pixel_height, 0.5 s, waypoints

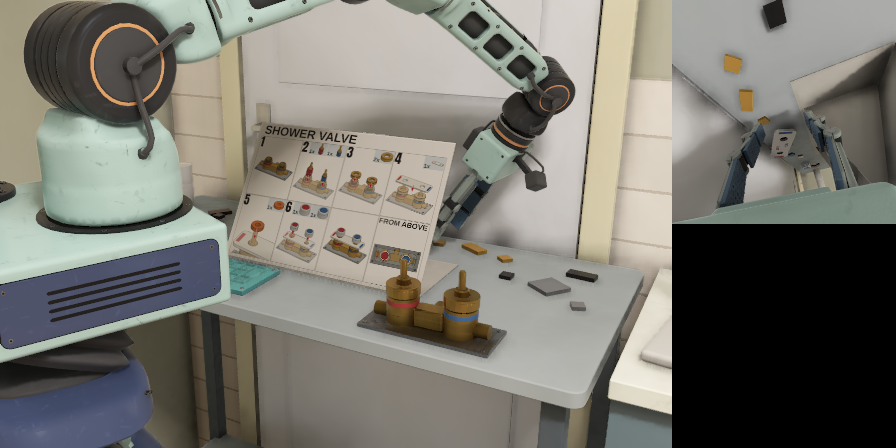R 185 388 1175, -43 85 31, -60 -1 -80, 70. Base. Camera 450, 0 31 95, 100 1 0

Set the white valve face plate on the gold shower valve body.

R394204063484536482500 B500500500
